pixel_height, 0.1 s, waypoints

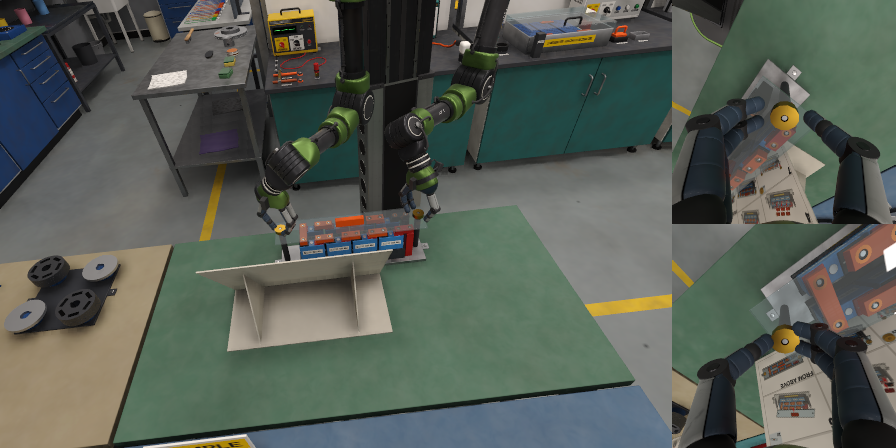R -210 712 752, 0 100 0, 92 0 -38, 20, tips 0 -20 144, 12 17 146, -12 18 146. L 180 712 787, 0 100 1, 63 1 -78, 43, tips 0 31 145, 12 -29 146, -12 -30 146. Base. Camera 859, -5 69 73, 100 7 0

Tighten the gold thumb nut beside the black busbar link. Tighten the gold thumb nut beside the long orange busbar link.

R279226150500500500505t500498500i500503500m500503500 L418210150500500500501t500501500i500500500m500499500 B500500500
